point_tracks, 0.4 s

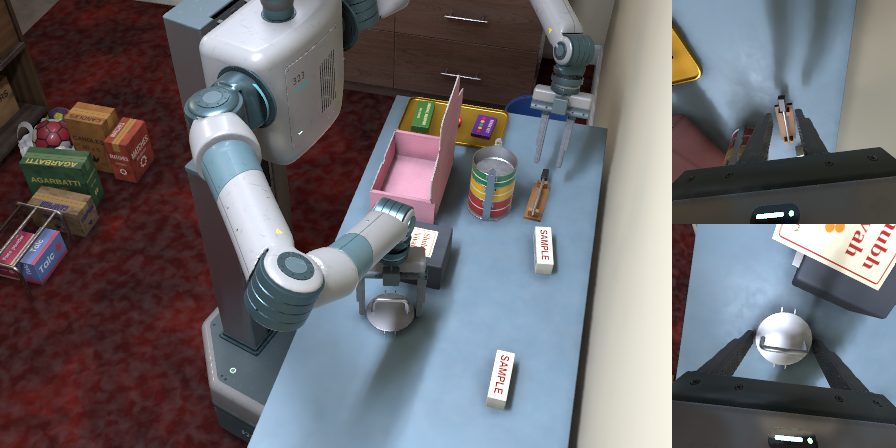R 113 172 1638, 4 70 72, 100 2 -7, 105. L 499 -152 1864, -10 89 44, 93 24 -28, 40. Base. Camera 1325, -4 -69 -72
0: (390.8, 268.3, 1.552)
1: (359.7, 305.8, 1.642)
2: (420.5, 307.2, 1.634)
10: (559.0, 109.3, 1.812)
11: (560.5, 160.9, 1.856)
12: (535.0, 155.5, 1.872)
base: (0.000, 0.000, 0.000)

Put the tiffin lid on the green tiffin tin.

0: (390.8, 267.5, 1.551)
1: (368.6, 305.3, 1.640)
2: (411.6, 306.3, 1.634)
10: (558.9, 109.3, 1.811)
11: (560.4, 160.9, 1.856)
12: (534.9, 155.5, 1.872)
